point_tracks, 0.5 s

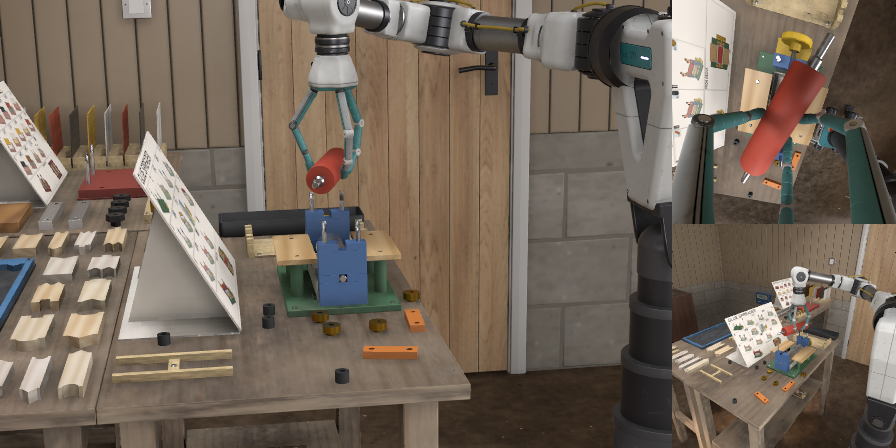R -2 -93 1955, 2 97 24, 98 2 -17, 48, tips 0 -38 199, 20 18 197, -19 18 197. Base. Camera 588, -2 -97 -24
0: (332.4, 101.3, 1.926)
1: (314.6, 169.5, 1.961)
2: (353.1, 170.1, 1.949)
3: (0.000, -0.038, 0.199)
4: (0.020, 0.018, 0.197)
5: (-0.019, 0.018, 0.197)
base: (0.000, 0.000, 0.000)

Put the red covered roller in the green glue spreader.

0: (336.4, 142.5, 1.926)
1: (322.4, 211.0, 1.952)
2: (352.9, 209.8, 1.957)
3: (0.000, -0.012, 0.193)
4: (0.003, 0.001, 0.191)
5: (-0.003, 0.002, 0.191)
